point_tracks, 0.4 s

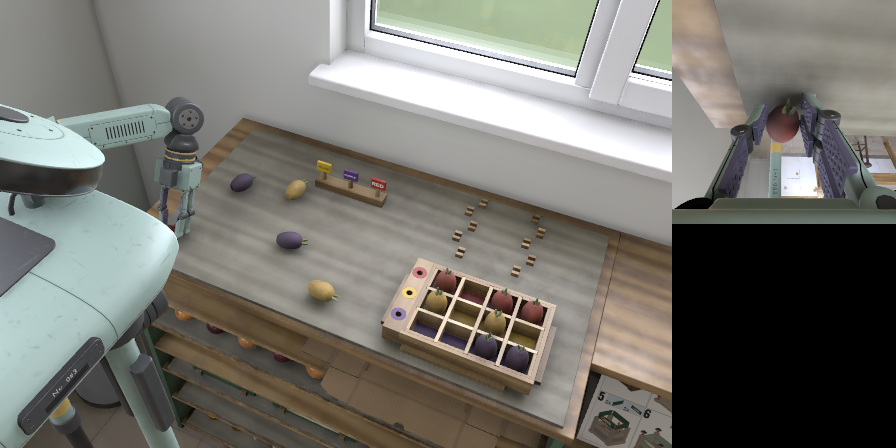R -362 2 1384, -18 93 31, 93 27 -27, 37. Base. Camera 1014, 0 -71 -70
0: (177.3, 171.8, 1.347)
1: (160.9, 220.4, 1.391)
2: (182.8, 227.2, 1.376)
base: (0.000, 0.000, 0.000)

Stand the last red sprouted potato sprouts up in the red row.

0: (176.0, 163.7, 1.330)
1: (161.7, 213.8, 1.373)
2: (179.5, 219.2, 1.361)
